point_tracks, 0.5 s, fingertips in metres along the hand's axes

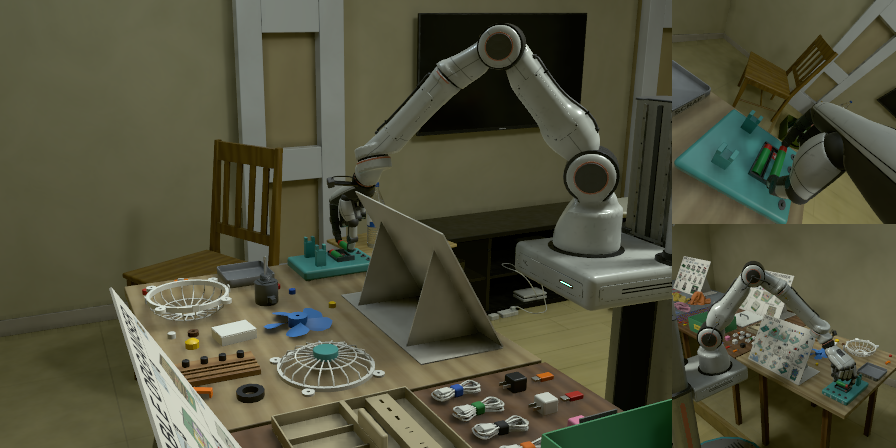R 23 47 1971, 1 96 29, -40 -26 88, 38, tips 21 25 176, 21 106 178, 9 63 89, -14 60 79, -31 59 72. Base. Camera 631, -1 -97 -26
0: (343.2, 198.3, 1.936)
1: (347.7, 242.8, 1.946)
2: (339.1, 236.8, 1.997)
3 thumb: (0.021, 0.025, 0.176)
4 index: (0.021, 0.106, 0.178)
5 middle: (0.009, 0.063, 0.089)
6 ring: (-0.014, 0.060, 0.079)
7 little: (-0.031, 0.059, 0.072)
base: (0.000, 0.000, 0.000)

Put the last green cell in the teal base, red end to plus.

0: (343.2, 198.5, 1.935)
1: (346.5, 242.2, 1.951)
2: (340.2, 237.8, 1.989)
3 thumb: (0.023, 0.038, 0.175)
4 index: (0.022, 0.094, 0.176)
